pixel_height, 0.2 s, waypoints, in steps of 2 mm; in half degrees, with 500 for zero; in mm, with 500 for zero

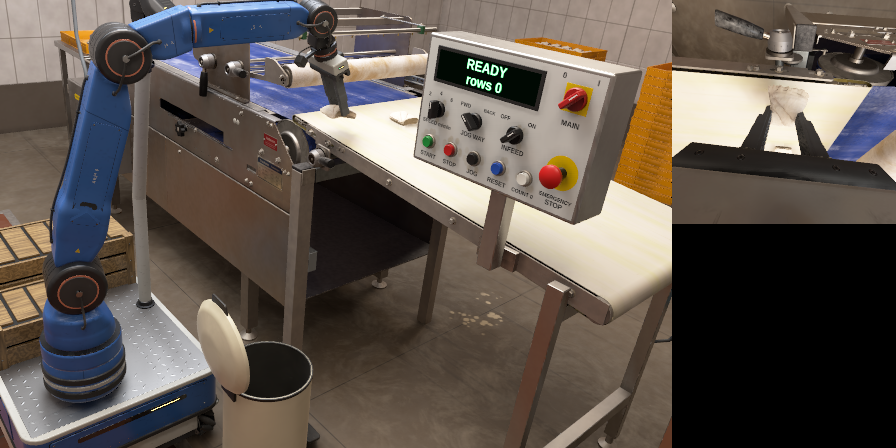R 47 448 1698, 29 91 30, -58 -8 81, 41. Camera 1437, 4 43 90, 100 -8 0

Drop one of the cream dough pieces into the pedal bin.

R333107496497500503499
